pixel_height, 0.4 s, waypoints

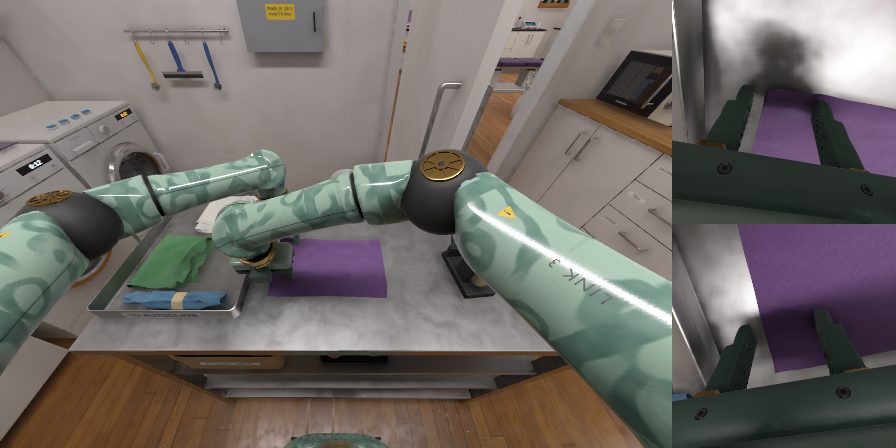R -139 459 286, 5 98 20, 100 -5 0, 53. L -137 461 398, 4 100 -6, 100 -4 1, 52. Base. Head 0 45. Camera 476, 0 71 71, 100 0 0

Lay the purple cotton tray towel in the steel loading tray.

R277273015490500500500 L285240015 E500500
